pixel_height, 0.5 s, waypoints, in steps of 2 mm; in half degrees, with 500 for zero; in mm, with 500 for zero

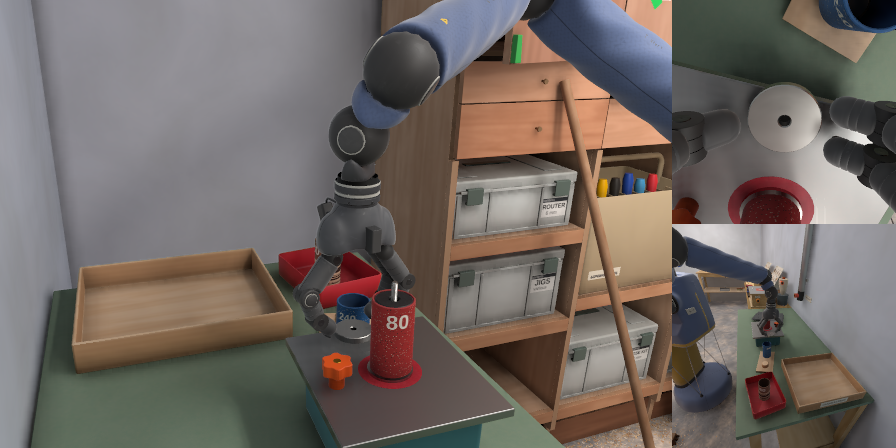R 33 409 740, 0 100 0, 86 0 50, 58, tips 0 -41 166, 15 39 167, -15 39 167. Camera 1338, 1 34 94, 100 -2 0

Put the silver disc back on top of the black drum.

R352327459500500500499t500501499i500500500m500500500
